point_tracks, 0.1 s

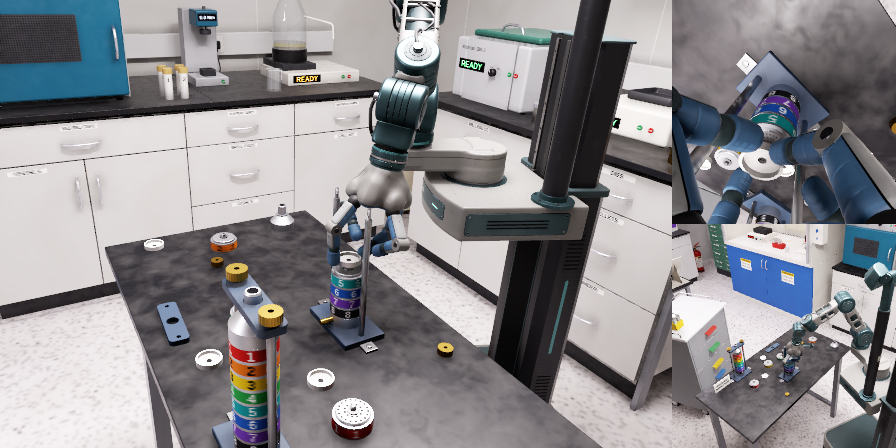R 48 53 943, -21 92 32, 50 38 -78, 47, tips 0 -33 128, -4 0 147, 0 33 127, -58 0 159. Base. Camera 573, 4 -91 -42
0: (379.7, 187.5, 0.905)
1: (352.9, 245.6, 0.969)
2: (373.8, 262.2, 0.917)
3: (0.000, -0.033, 0.128)
4: (-0.004, 0.000, 0.147)
5: (0.000, 0.033, 0.127)
6: (-0.058, 0.000, 0.159)
base: (0.000, 0.000, 0.000)

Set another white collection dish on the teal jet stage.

0: (379.4, 191.0, 0.908)
1: (352.7, 248.8, 0.972)
2: (373.6, 265.4, 0.919)
4: (-0.008, 0.000, 0.144)
6: (-0.052, 0.000, 0.159)
